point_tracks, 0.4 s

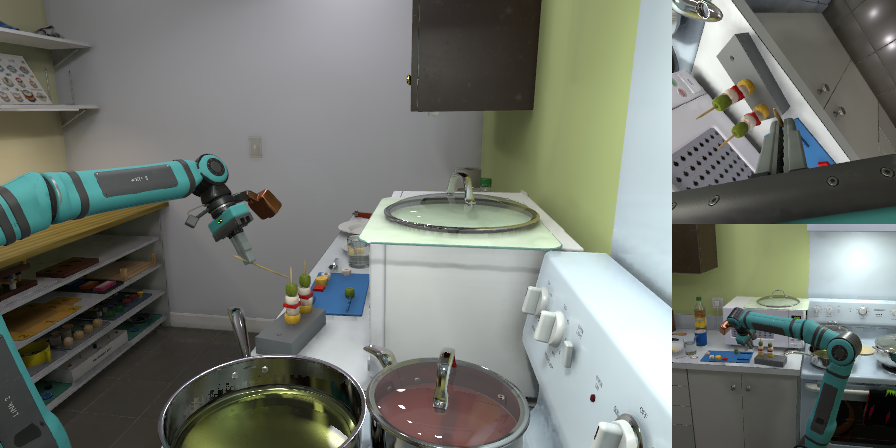R -206 81 1139, 47 88 -6, -64 39 66, 3. Base. Camera 491, -2 -97 -23
0: (224.6, 212.7, 1.146)
1: (250.3, 255.7, 1.132)
2: (245.2, 259.0, 1.147)
base: (0.000, 0.000, 0.000)

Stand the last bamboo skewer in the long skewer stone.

0: (219.9, 209.0, 1.123)
1: (243.8, 253.5, 1.101)
2: (237.5, 257.2, 1.109)
